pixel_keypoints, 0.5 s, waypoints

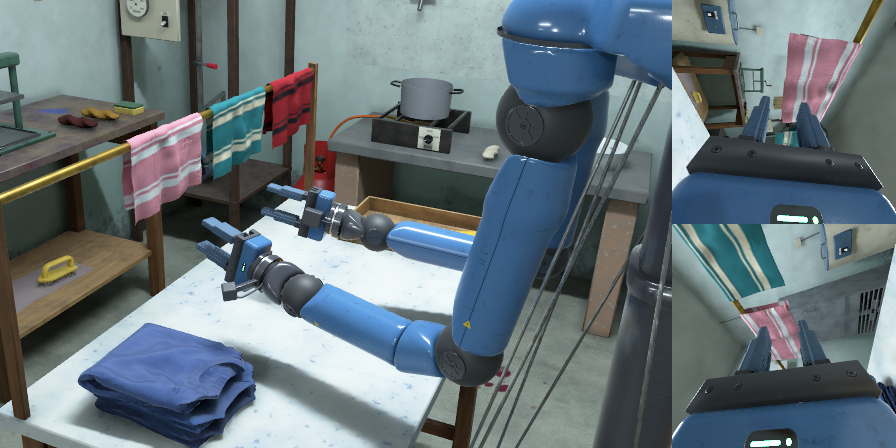R -130 -48 1499, -95 -29 11, -25 93 27, 39. L -232 21 1360, -79 -46 40, 28 -86 -42, 39. Base. Camera 759, 5 -92 -39

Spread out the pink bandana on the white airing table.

R424505495387429488374459498 L374563520330483482315517484 B500500500
